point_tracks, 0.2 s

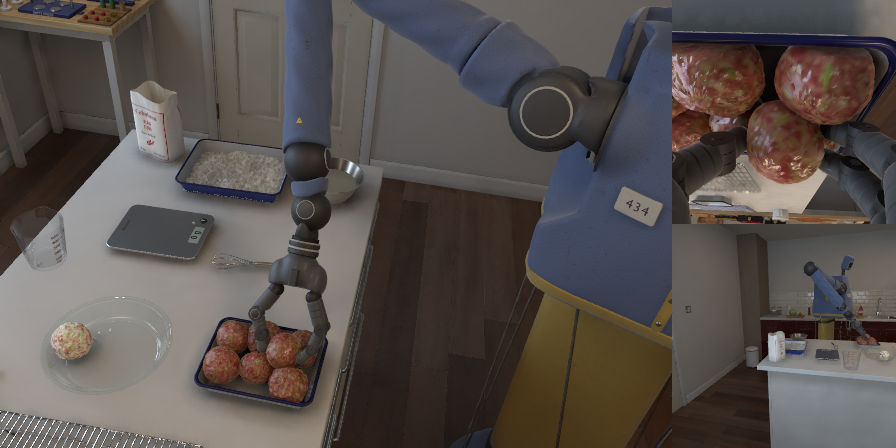R -98 233 1172, -19 98 2, 97 19 -15, 57, tips 0 -40 178, 15 40 179, -15 39 179. Base. Camera 1890, 6 -78 -62
0: (295.7, 283.9, 1.170)
1: (264.1, 341.1, 1.178)
2: (303.1, 350.2, 1.166)
3: (0.000, -0.040, 0.178)
4: (0.015, 0.040, 0.179)
5: (-0.015, 0.039, 0.179)
base: (0.000, 0.000, 0.000)

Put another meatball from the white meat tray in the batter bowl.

0: (295.7, 284.1, 1.170)
1: (267.6, 342.1, 1.177)
2: (299.4, 349.5, 1.168)
3: (0.000, -0.033, 0.176)
4: (0.015, 0.036, 0.178)
5: (-0.015, 0.035, 0.178)
